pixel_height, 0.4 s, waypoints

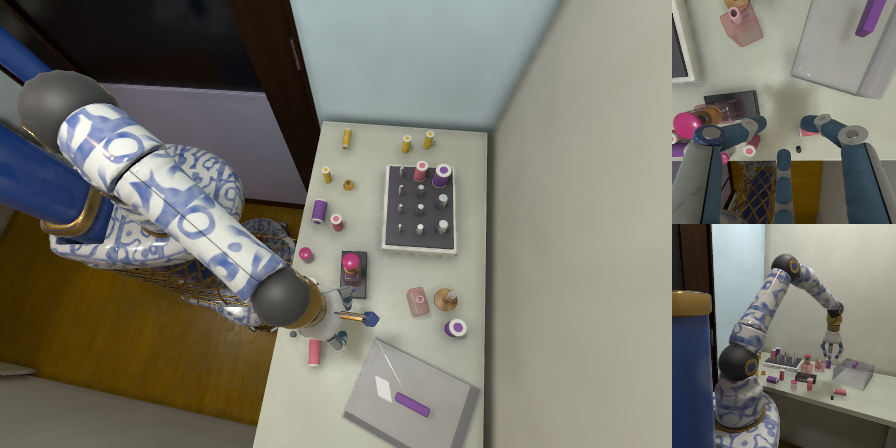R -70 663 58, 17 98 -3, -63 9 -77, 45, tips 0 -31 147, 26 15 147, -27 15 147. Base. Camera 831, -10 93 36, 99 10 0

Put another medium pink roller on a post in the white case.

R311362097506538517501i500500500m500500500
